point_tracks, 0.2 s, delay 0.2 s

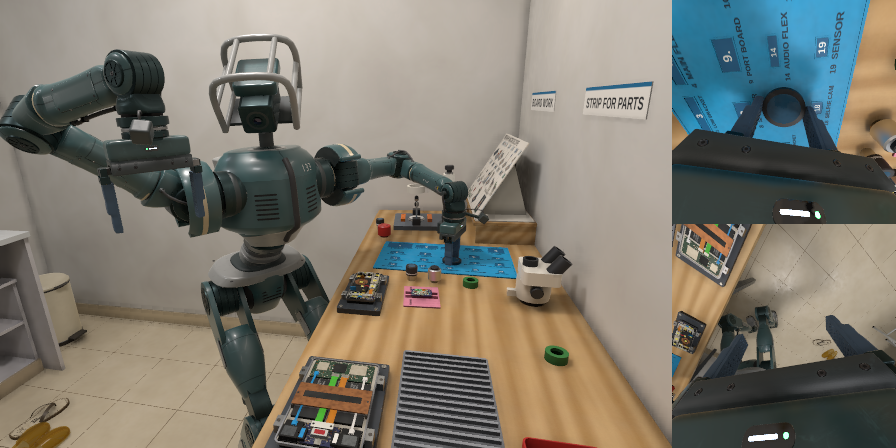R -275 -12 610, 5 96 29, -81 21 -55, 110. L 361 105 1208, 5 96 29, -56 27 -78, 56. Base. Camera 484, -5 -96 -29
0: (145.5, 137.4, 0.575)
1: (201.1, 207.8, 0.646)
2: (113.2, 224.0, 0.574)
10: (452.6, 219.7, 1.173)
11: (447.0, 260.9, 1.178)
12: (455.2, 252.6, 1.238)
base: (0.000, 0.000, 0.000)

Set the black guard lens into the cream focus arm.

0: (145.4, 137.4, 0.575)
1: (201.1, 207.8, 0.646)
2: (113.2, 224.0, 0.574)
10: (452.8, 215.2, 1.169)
11: (447.6, 256.0, 1.178)
12: (454.8, 249.0, 1.230)
